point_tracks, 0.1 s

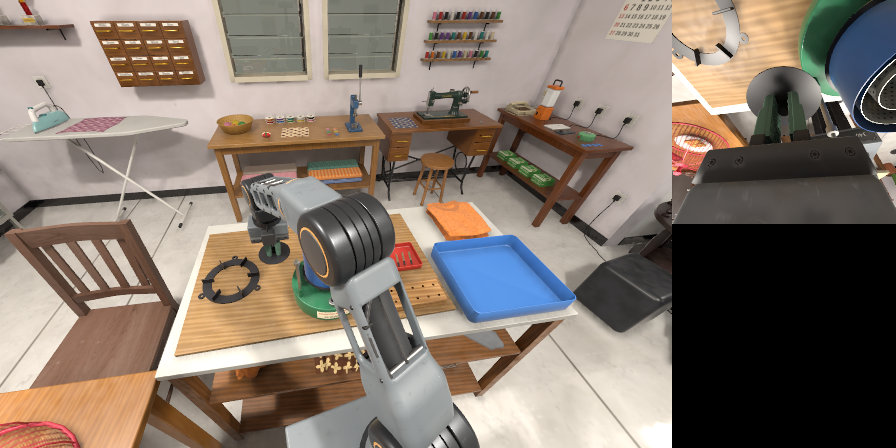R -173 67 717, 0 77 64, 98 -11 14, 13. Base. Camera 744, 0 -76 -64
0: (265.1, 213.1, 0.640)
1: (266.4, 248.0, 0.715)
2: (278.6, 246.5, 0.720)
base: (0.000, 0.000, 0.000)

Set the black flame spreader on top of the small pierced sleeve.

0: (279.2, 201.0, 0.623)
1: (279.7, 238.1, 0.698)
2: (291.0, 236.7, 0.702)
